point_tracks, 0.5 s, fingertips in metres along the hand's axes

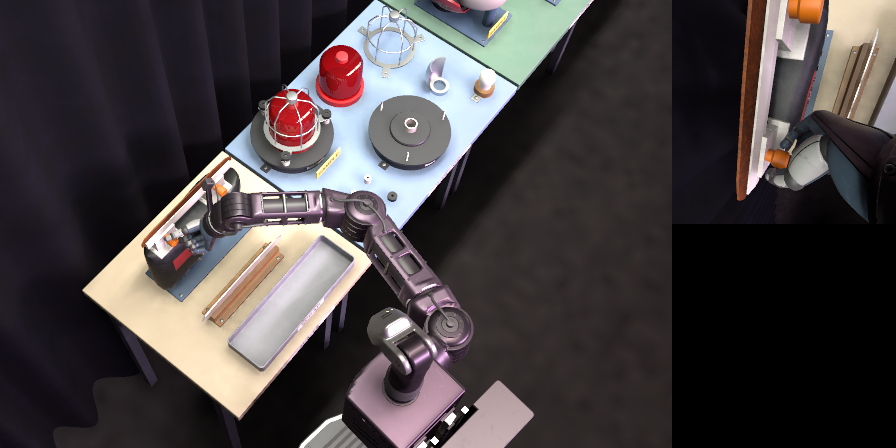R -356 34 1853, -94 32 11, 17 18 97, 19, tips 13 17 105, 13 62 105, 5 37 63, -8 34 56, -18 33 50. Base. Camera 1922, 4 -45 -89
0: (223.2, 221.0, 1.840)
1: (169.2, 237.2, 1.834)
2: (175.6, 240.2, 1.872)
3 thumb: (0.013, 0.017, 0.105)
4 index: (0.013, 0.062, 0.105)
5 middle: (0.005, 0.037, 0.063)
6 ring: (-0.008, 0.034, 0.056)
7 little: (-0.018, 0.033, 0.050)
base: (0.000, 0.000, 0.000)

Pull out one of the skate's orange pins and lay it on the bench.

0: (223.2, 221.1, 1.840)
1: (170.0, 237.6, 1.839)
2: (174.7, 239.9, 1.867)
3 thumb: (0.013, 0.024, 0.105)
4 index: (0.013, 0.055, 0.105)
7 little: (-0.018, 0.033, 0.051)
